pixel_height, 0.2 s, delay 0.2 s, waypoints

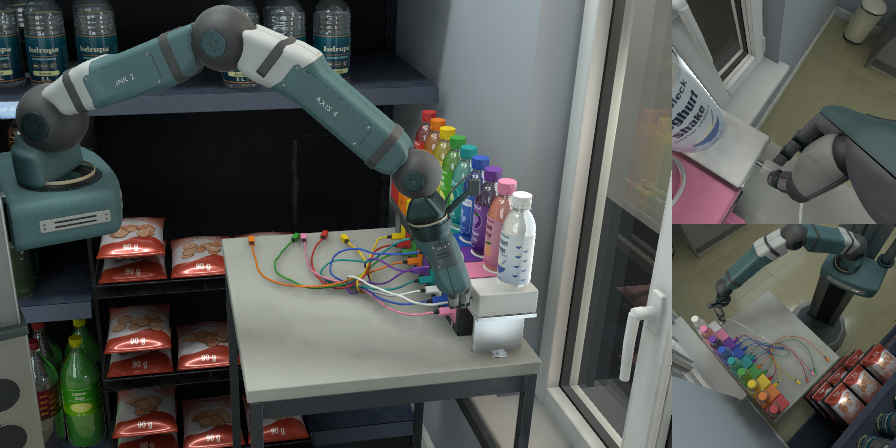R 211 638 1200, 22 81 54, 20 51 -84, 0, tips 14 37 123, 17 58 125, 7 45 63. Base. Camera 752, 1 39 92, 100 -1 0

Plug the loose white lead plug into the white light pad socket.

R461295114502503502500t506528487i505469484m500500500 B500500500
